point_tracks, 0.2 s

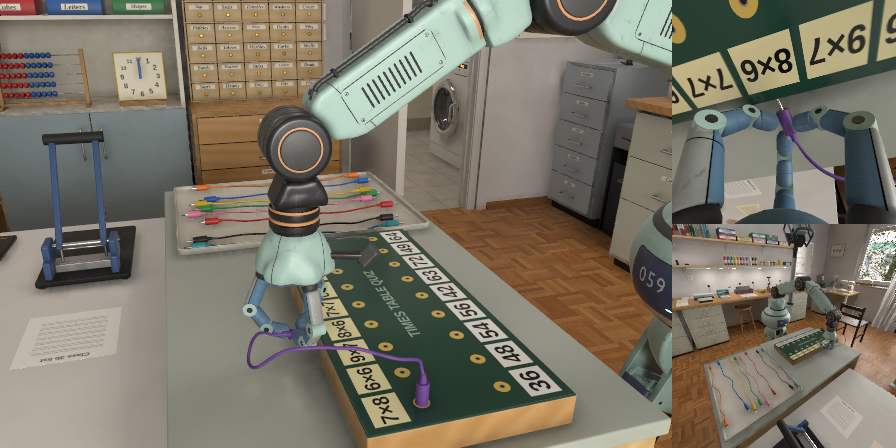R -52 143 721, -2 93 37, -49 31 -81, 15, tips 0 -15 132, 13 10 132, -12 8 132. Base. Camera 436, 0 -93 -37
0: (293.6, 249.1, 0.676)
1: (301.8, 328.7, 0.735)
2: (286.6, 341.8, 0.707)
3: (0.000, -0.015, 0.132)
4: (0.013, 0.010, 0.132)
5: (-0.012, 0.008, 0.132)
base: (0.000, 0.000, 0.000)

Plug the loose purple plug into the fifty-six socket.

0: (298.6, 245.1, 0.677)
1: (303.9, 327.5, 0.729)
2: (295.1, 335.1, 0.713)
3: (0.000, -0.013, 0.130)
4: (0.007, 0.005, 0.126)
5: (-0.006, 0.006, 0.129)
